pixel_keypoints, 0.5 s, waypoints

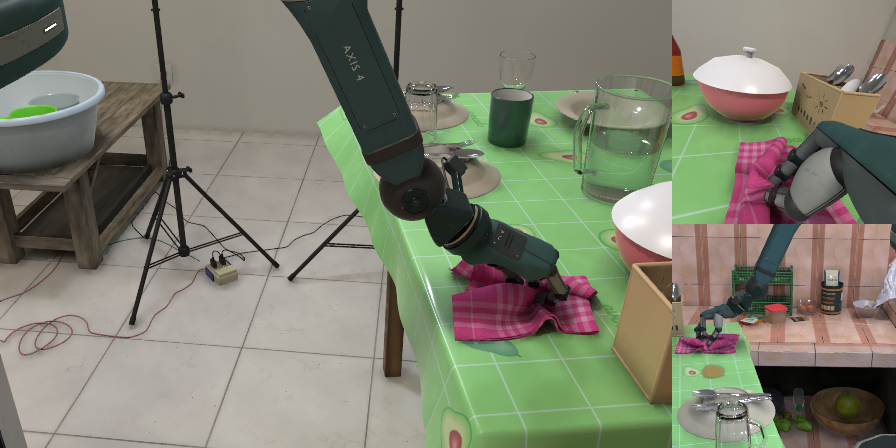R 256 83 909, 32 56 77, 85 19 -49, 6, tips 16 31 123, 21 44 123, 4 60 122. Camera 1331, 1 -88 -48

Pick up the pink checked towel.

R667425562666500557681503564t503530488i498482491m500497501
